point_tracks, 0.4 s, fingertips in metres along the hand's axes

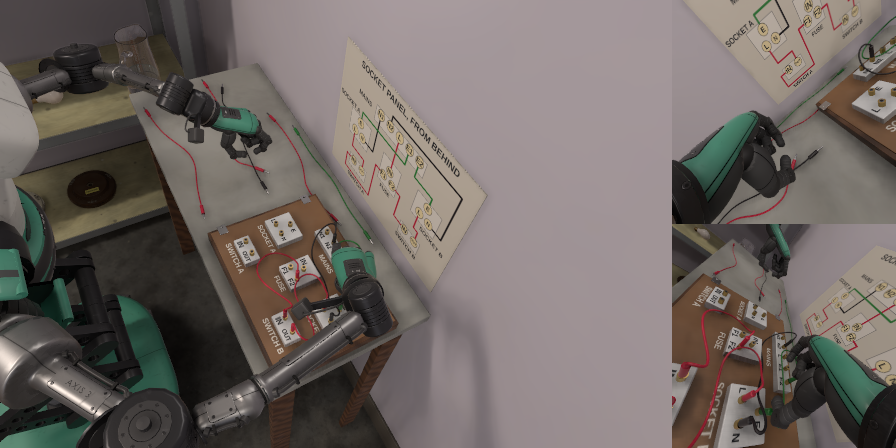R 8 109 923, -7 39 92, -14 -92 38, 38, tips 14 10 112, 15 83 114, 6 43 74, -10 40 66, -21 39 59. L -193 -155 1076, 7 58 81, -95 29 -12, 5, tips 17 -32 106, 18 -61 107, 7 -43 75, -10 -40 66, -22 -39 60. Base. Camera 900, 10 -57 -82
0: (345.0, 259.3, 0.813)
1: (341.4, 293.5, 0.912)
2: (337.3, 265.0, 0.934)
3 thumb: (0.014, 0.010, 0.112)
4 index: (0.015, 0.083, 0.114)
5 middle: (0.006, 0.043, 0.074)
6 ring: (-0.010, 0.040, 0.066)
7 little: (-0.021, 0.039, 0.059)
10: (237.5, 113.9, 0.978)
11: (244.6, 156.0, 1.074)
12: (255.5, 152.9, 1.077)
13 thumb: (0.017, -0.032, 0.106)
14 index: (0.018, -0.061, 0.107)
15 middle: (0.007, -0.043, 0.075)
16 ring: (-0.010, -0.040, 0.066)
17 little: (-0.022, -0.039, 0.060)
base: (0.000, 0.000, 0.000)

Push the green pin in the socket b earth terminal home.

0: (346.3, 261.9, 0.802)
1: (342.6, 298.7, 0.900)
2: (337.7, 262.6, 0.926)
3 thumb: (0.017, -0.006, 0.111)
10: (251.1, 137.1, 1.028)
11: (251.6, 177.2, 1.119)
12: (261.3, 173.6, 1.127)
14 index: (0.018, -0.061, 0.108)
17 little: (-0.021, -0.039, 0.060)
base: (0.000, -0.001, -0.002)
